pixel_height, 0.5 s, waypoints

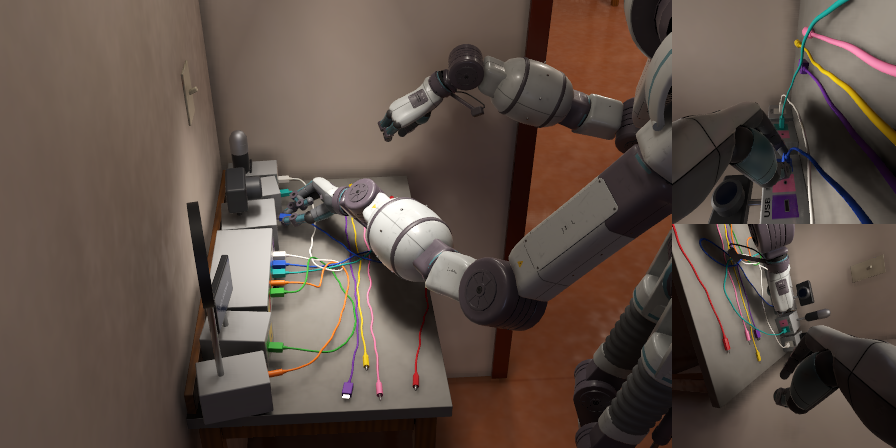R 115 935 1734, -27 80 53, -89 0 -46, 8, tips 21 38 153, 24 78 155, 8 54 93. L -148 1044 1546, -85 53 5, 7 20 -98, 2, tips 18 -43 153, 24 -74 154, 9 -55 79. Base. Camera 1084, -2 57 82, 100 4 0

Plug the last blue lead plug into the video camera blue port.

R395133149500500500499t500500500i500500500m500500500 L286213043501487501498t506466486i505532485m500500500 B500500500
